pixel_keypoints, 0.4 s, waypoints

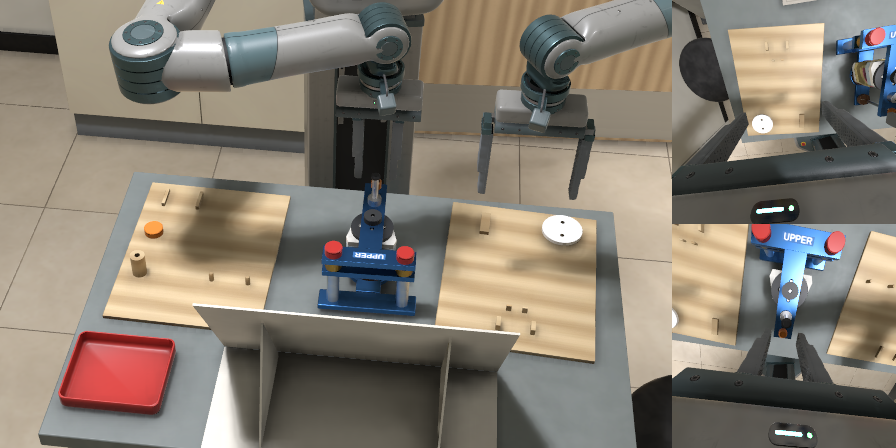R 64 -88 1795, -1 72 69, -100 -7 5, 44. L 295 -58 1723, -1 72 70, -100 -7 5, 128. Base. Camera 1342, 1 -72 -69

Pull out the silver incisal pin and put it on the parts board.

R542350512558439511520435511 L700352500 B500500500
